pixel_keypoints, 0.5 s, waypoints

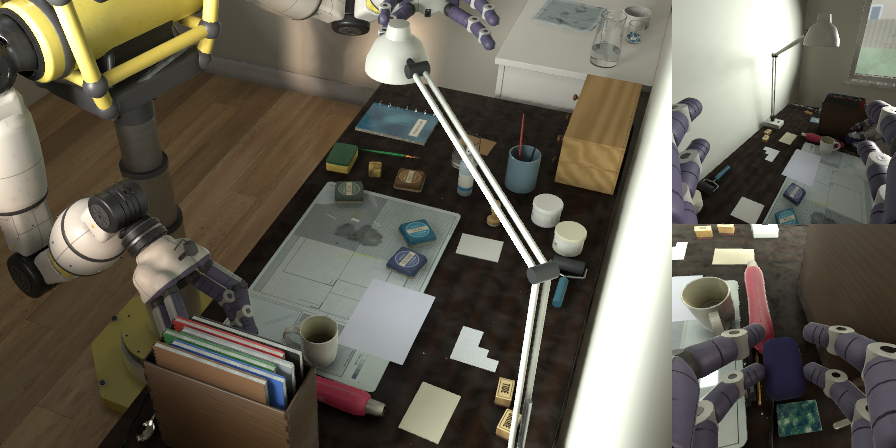R -206 226 1470, 63 78 1, -56 46 -68, 47, tips 29 -36 235, 29 37 234, -29 39 236, -29 -39 236. L 219 -422 1662, 0 69 -72, -100 -1 -1, 202, tips 29 117 235, 29 -117 234, -29 -117 234, -29 117 234. Camera 1953, -1 -77 -64

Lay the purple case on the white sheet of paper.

R389534504437593503417619506t500500500i500499500m500487496r500513496 L594170500
